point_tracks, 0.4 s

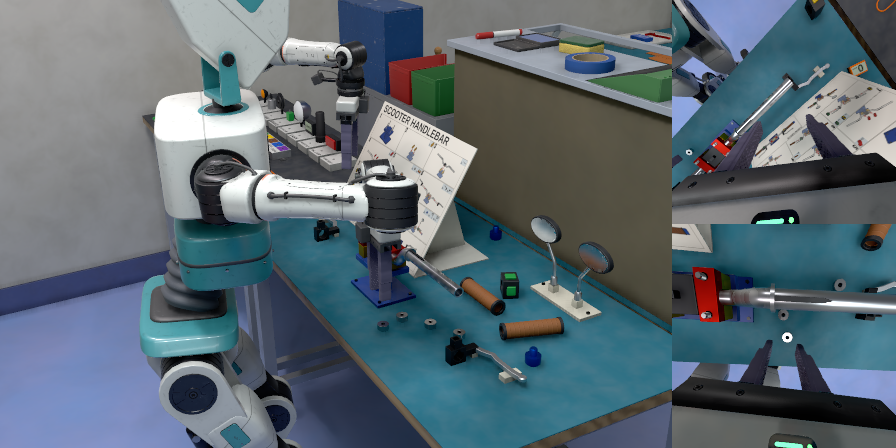R 94 138 1702, 5 91 41, 33 37 -87, 43. L 35 -168 2016, 0 89 45, 18 -44 88, 81. Base. Camera 930, -5 -91 -41
0: (377.6, 237.0, 1.653)
1: (373.7, 281.7, 1.729)
2: (385.0, 294.8, 1.675)
10: (349.2, 110.5, 1.962)
11: (352.0, 148.9, 2.060)
12: (345.3, 163.8, 1.972)
base: (0.000, 0.000, 0.000)

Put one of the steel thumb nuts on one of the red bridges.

0: (379.3, 249.7, 1.655)
1: (374.1, 294.2, 1.730)
2: (387.9, 306.9, 1.678)
10: (349.2, 110.5, 1.962)
11: (352.1, 148.9, 2.061)
12: (345.3, 163.8, 1.972)
